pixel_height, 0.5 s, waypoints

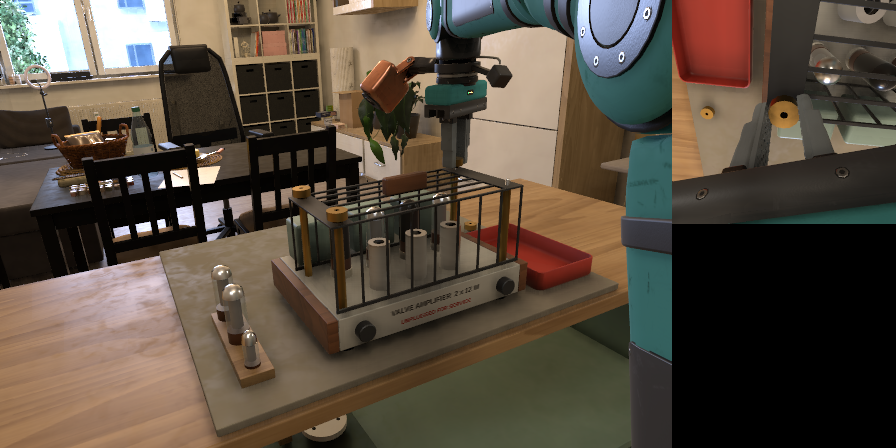R 188 183 781, 1 100 0, -71 1 -70, 25. Camera 399, -2 35 94, 100 6 0

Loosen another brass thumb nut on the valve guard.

R454157216500353500487
